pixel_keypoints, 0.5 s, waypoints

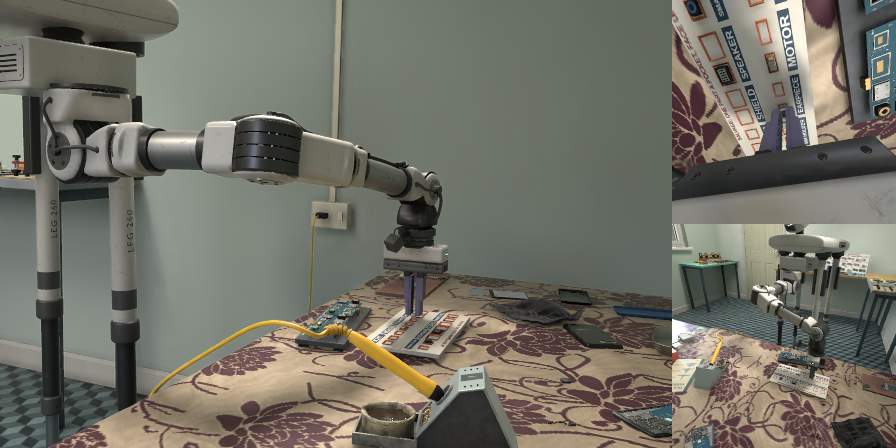R 146 157 1195, -2 99 11, -93 -6 37, 7. Base. Camera 332, 4 -99 -12

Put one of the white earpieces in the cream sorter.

R579536500588632498566629503 B500500500
